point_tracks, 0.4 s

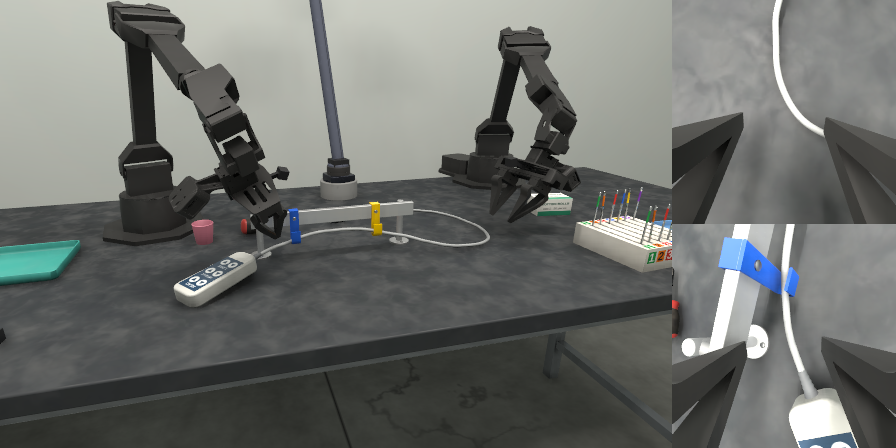R -113 3 725, 16 68 71, 51 56 -65, 46. L 324 -20 841, -47 88 12, -33 -30 90, 50. Camera 317, -1 -95 -33
0: (244.2, 169.4, 0.639)
1: (258.9, 214.1, 0.746)
2: (275.1, 236.5, 0.703)
10: (535.6, 156.8, 0.826)
11: (491.4, 207.8, 0.872)
12: (515.8, 217.8, 0.810)

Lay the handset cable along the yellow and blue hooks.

0: (203.6, 126.3, 0.608)
1: (223.4, 177.5, 0.721)
2: (243.3, 204.1, 0.664)
10: (563.3, 121.1, 0.812)
11: (514.1, 174.2, 0.863)
12: (547.7, 183.3, 0.787)
